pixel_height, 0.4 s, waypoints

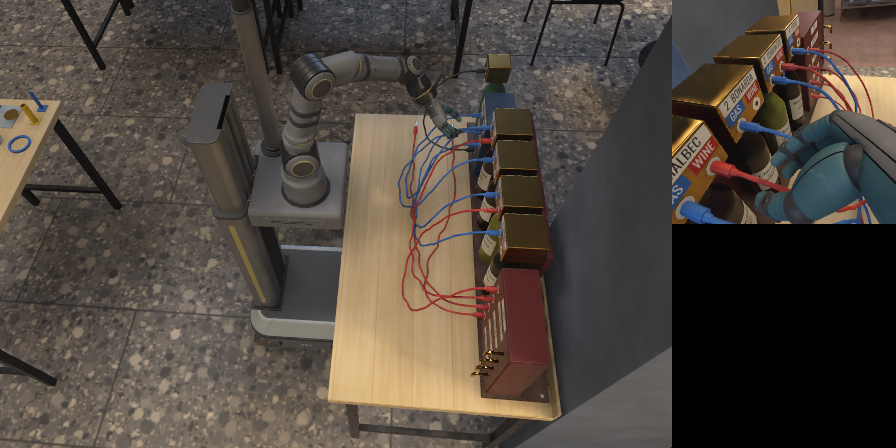R 288 1121 1009, 77 63 11, -6 24 -97, 24, tips 13 21 104, 18 58 105, 3 57 105. Base. Camera 1476, -5 85 52, 100 5 0

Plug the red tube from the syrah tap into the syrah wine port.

R435113359499485531501t500500500i500501500m500500500 B500500500
